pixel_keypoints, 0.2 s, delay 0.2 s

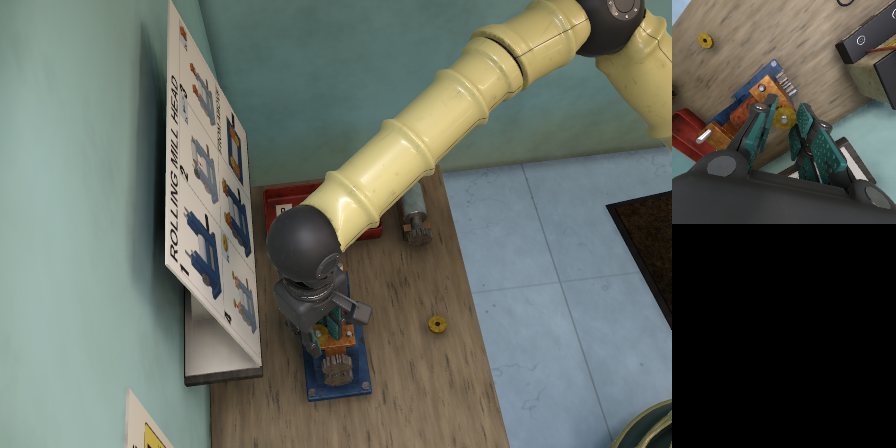R -27 150 1031, 4 55 83, -74 58 -34, 27. Camera 1143, -4 -55 -84

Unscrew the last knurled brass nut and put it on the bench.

R475597501482642502481676498
